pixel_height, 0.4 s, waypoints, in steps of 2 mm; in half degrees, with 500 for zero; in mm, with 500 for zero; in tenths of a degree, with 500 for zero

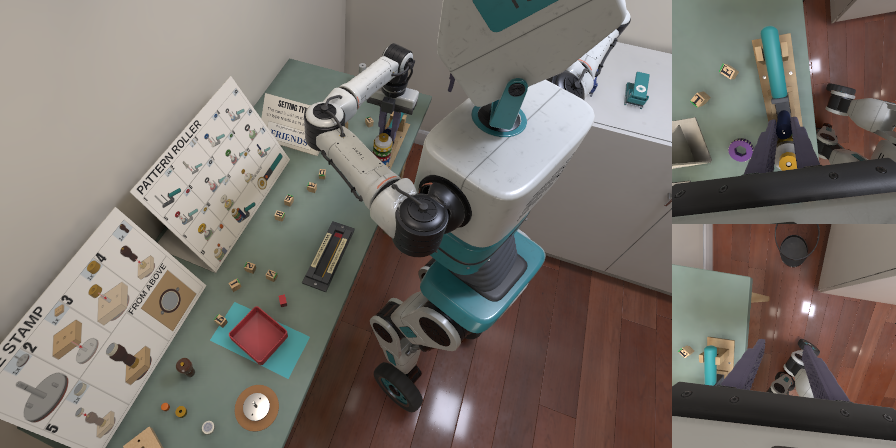R 379 891 1068, 0 100 0, 93 0 -37, 62. L 154 957 949, 0 100 0, 92 0 -39, 23. Base. Camera 1859, 0 83 55, 100 0 0

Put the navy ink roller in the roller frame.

R462089484500501499500 L386135449500501500515 B500500501
